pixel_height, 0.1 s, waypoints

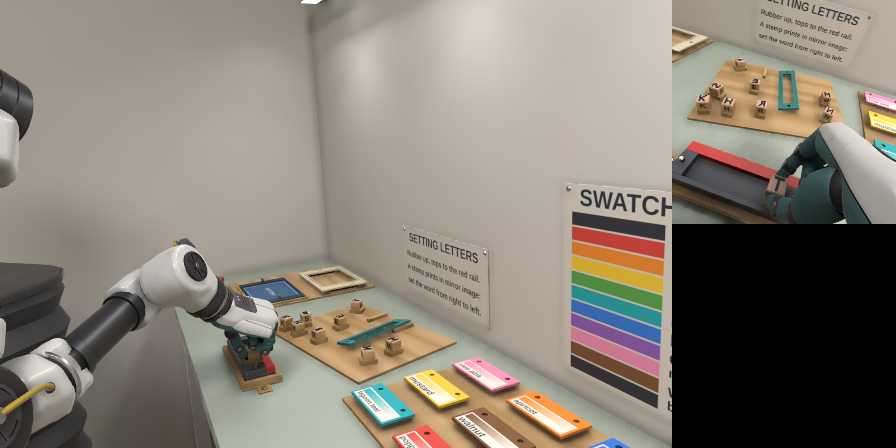R -166 354 815, -13 91 39, 94 -1 34, 6, tips 15 31 125, 15 62 126, 6 44 67, -10 41 59, -22 41 53. Base. Camera 409, -1 18 98, 100 7 0

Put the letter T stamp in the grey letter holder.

R252353046501500499494t500509498i501491498m500500501r500499501l501499501 B500500500
